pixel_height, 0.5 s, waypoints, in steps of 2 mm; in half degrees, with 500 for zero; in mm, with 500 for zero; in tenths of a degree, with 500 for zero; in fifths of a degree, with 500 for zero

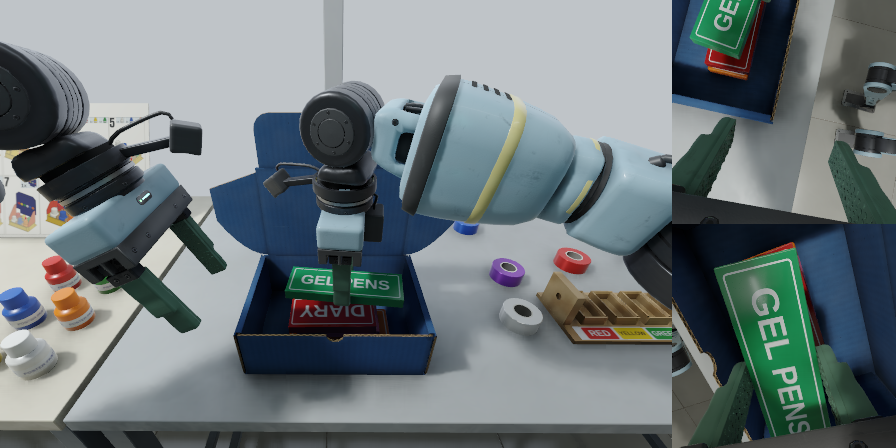R 11 282 307, 1 100 1, 12 -1 99, 49. L -143 227 235, 42 91 0, 0 0 -100, 72. Base. Head 0 32. Camera 1197, 0 53 85, 100 0 0

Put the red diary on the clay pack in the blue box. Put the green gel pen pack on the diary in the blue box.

R338301432498489502497 L200287485 B500500500
